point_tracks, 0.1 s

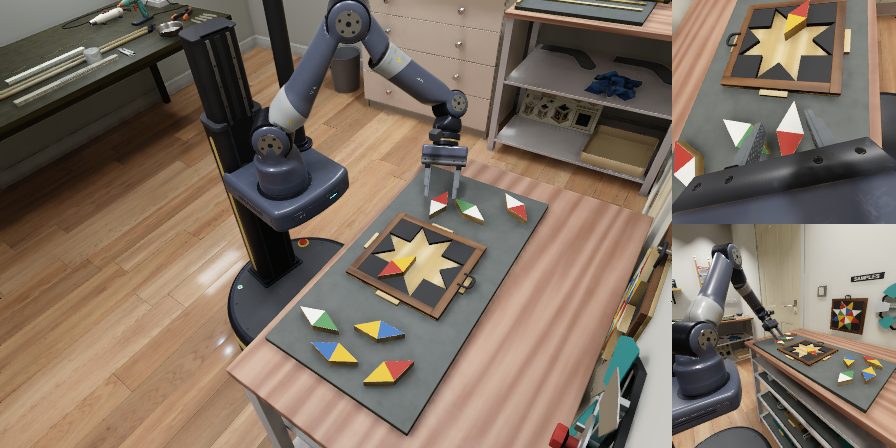R 267 -78 1166, -9 99 6, -97 -10 23, 58. Base. Camera 845, -10 -72 -69
0: (444.3, 145.5, 1.158)
1: (455.1, 193.9, 1.157)
2: (424.1, 191.3, 1.175)
base: (0.000, 0.000, 0.000)

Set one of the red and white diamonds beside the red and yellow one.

0: (443.3, 147.1, 1.162)
1: (454.4, 195.2, 1.160)
2: (423.5, 192.8, 1.178)
